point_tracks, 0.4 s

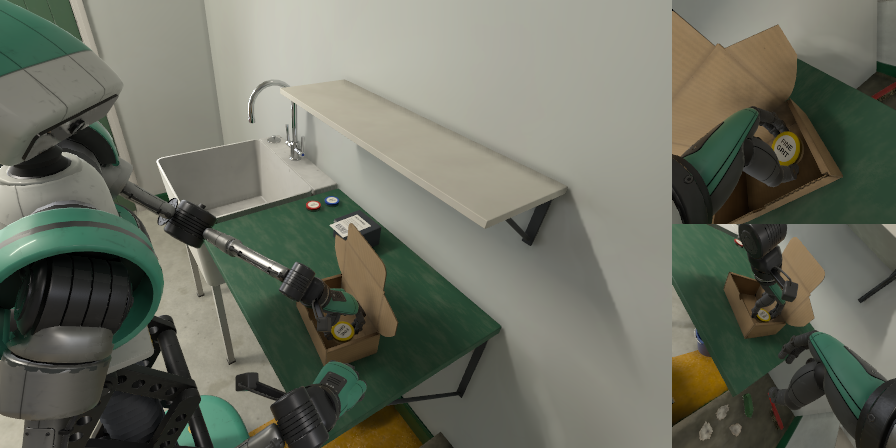R -7 317 673, 2 73 69, 45 -62 64, 47, tips 15 16 124, 24 78 125, 7 78 125, -10 40 66, -21 39 59. L 16 259 910, -4 80 60, -92 21 -34, 48, tips 15 -15 124, 23 -79 125, 6 -79 125, -10 -43 56, -22 -42 51. Base. Camera 807, 5 -80 -59
0: (328.7, 369.8, 0.591)
1: (321.9, 418.7, 0.652)
2: (339.2, 383.9, 0.695)
3: (0.015, 0.016, 0.124)
4: (0.024, 0.078, 0.125)
5: (0.007, 0.078, 0.125)
6: (-0.010, 0.040, 0.066)
7: (-0.021, 0.039, 0.059)
10: (344.1, 296.7, 0.837)
11: (328.5, 335.0, 0.898)
12: (354.3, 326.2, 0.921)
13: (0.015, -0.015, 0.124)
14: (0.023, -0.079, 0.125)
15: (0.006, -0.079, 0.125)
16: (-0.010, -0.043, 0.056)
17: (-0.022, -0.042, 0.051)
base: (0.000, 0.000, 0.000)

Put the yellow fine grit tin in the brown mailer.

0: (328.5, 369.7, 0.591)
1: (321.8, 418.5, 0.652)
2: (339.1, 383.9, 0.695)
3: (0.014, 0.016, 0.124)
5: (0.007, 0.079, 0.124)
7: (-0.022, 0.039, 0.059)
10: (343.2, 308.7, 0.864)
11: (330.4, 344.5, 0.926)
12: (350.2, 337.8, 0.945)
13: (0.015, -0.032, 0.121)
14: (0.022, -0.069, 0.124)
15: (0.007, -0.071, 0.123)
16: (-0.010, -0.043, 0.055)
17: (-0.021, -0.041, 0.051)
